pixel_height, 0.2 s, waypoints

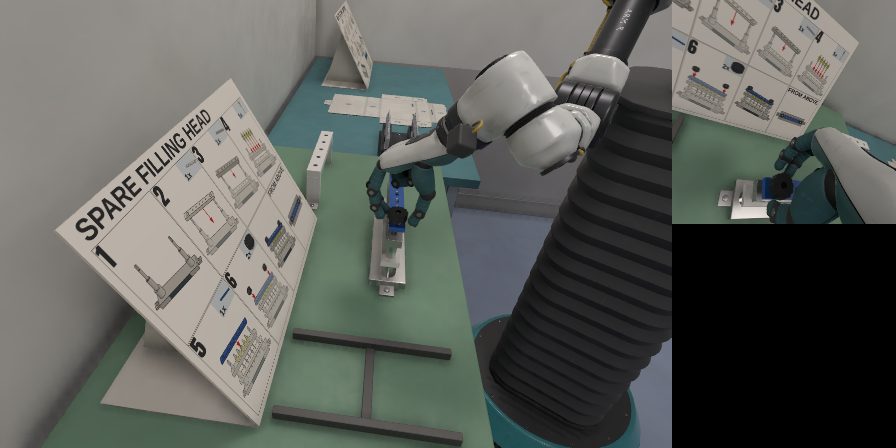R 110 335 495, 2 100 -1, -86 2 52, 33, tips 13 22 125, 24 71 125, 6 70 125, -10 43 56, -22 42 51. Base. Camera 470, 3 59 81, 100 -6 0

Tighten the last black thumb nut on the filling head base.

R397212135499441501501t501500500i500500500m500500500r500497503l501498505 B500500500
